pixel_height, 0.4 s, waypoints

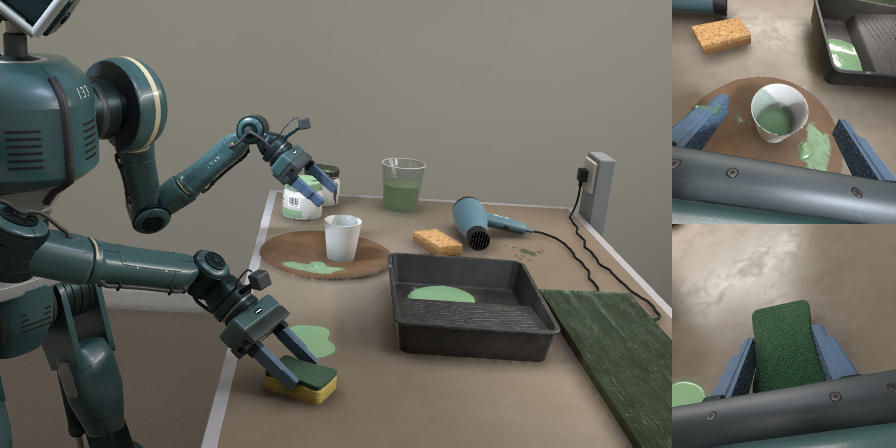R -19 594 1091, 75 57 -34, -42 2 -91, 57. L 5 481 1677, 78 59 -19, -23 0 -97, 110. Camera 626, 2 31 95, 100 -6 0

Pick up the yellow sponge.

R301361041500495500496 L324192145
